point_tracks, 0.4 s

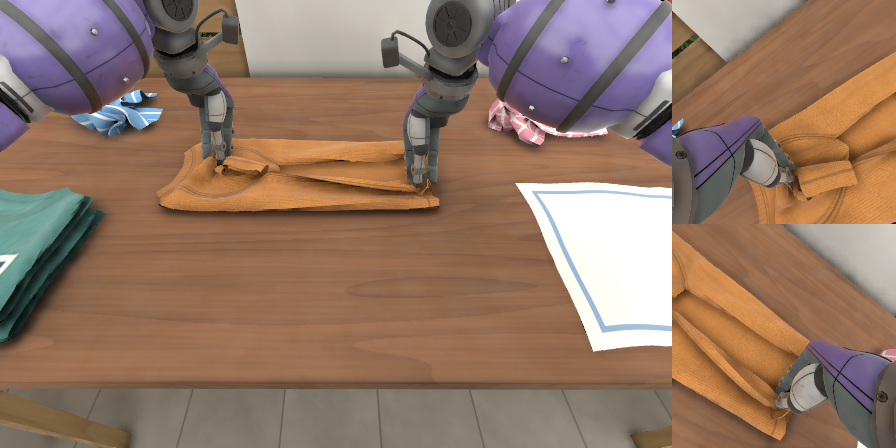R 124 -74 495, 0 94 35, 0 -35 94, 0, tips 14 39 125, 19 51 126, 3 50 126, -13 47 122. L -188 -117 524, 1 94 35, 0 35 -94, 0, tips 14 -39 126, 22 -50 126, 4 -51 126, -13 -47 122. Base. Head 0 49. Camera 350, 0 -66 -75
0: (421.4, 92.8, 0.453)
1: (415.6, 177.0, 0.486)
2: (412.6, 174.3, 0.504)
3: (0.014, 0.039, 0.125)
4: (0.019, 0.051, 0.126)
5: (0.003, 0.050, 0.126)
6: (-0.013, 0.047, 0.122)
10: (211.0, 72.8, 0.482)
11: (219.5, 153.6, 0.515)
12: (223.6, 151.8, 0.533)
13: (0.014, -0.039, 0.126)
14: (0.022, -0.050, 0.126)
15: (0.004, -0.051, 0.126)
16: (-0.013, -0.047, 0.122)
base: (0.000, 0.000, 0.000)
head: (-0.001, 0.851)

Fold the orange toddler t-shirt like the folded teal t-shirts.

0: (420.8, 91.7, 0.457)
1: (415.1, 175.1, 0.490)
2: (412.1, 172.5, 0.509)
3: (0.017, 0.056, 0.119)
4: (0.019, 0.038, 0.120)
5: (0.004, 0.044, 0.124)
10: (213.5, 70.3, 0.492)
11: (221.7, 149.7, 0.525)
12: (225.7, 148.0, 0.544)
13: (0.016, -0.059, 0.119)
14: (0.020, -0.039, 0.122)
15: (0.005, -0.046, 0.123)
16: (-0.013, -0.048, 0.122)
